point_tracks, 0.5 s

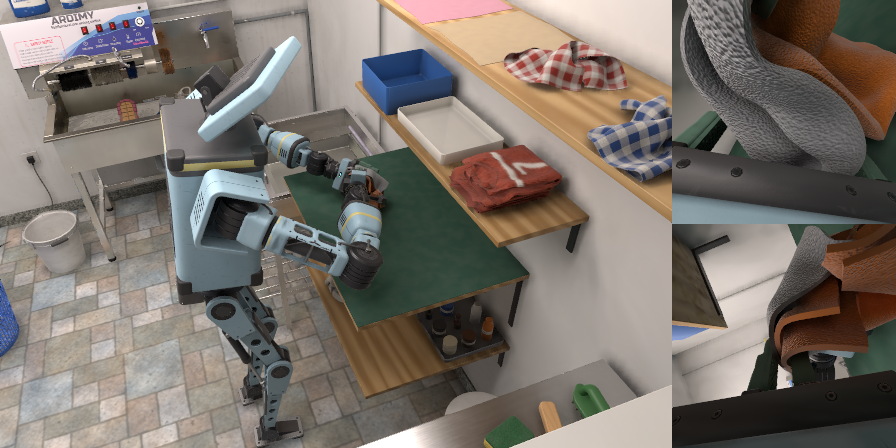R 77 -169 1845, 9 -51 86, -9 85 51, 15. L 117 -135 1947, 89 41 -21, -35 90 27, 108. Base. Camera 2092, -5 -77 -64
0: (355.9, 188.8, 1.742)
1: (358.6, 167.9, 1.836)
2: (357.4, 177.3, 1.854)
10: (337.9, 171.6, 1.972)
11: (361.6, 201.2, 1.964)
12: (374.8, 168.0, 1.930)
base: (0.000, 0.000, 0.000)

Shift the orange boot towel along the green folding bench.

0: (356.5, 188.1, 1.746)
1: (359.1, 167.3, 1.841)
2: (358.0, 176.3, 1.858)
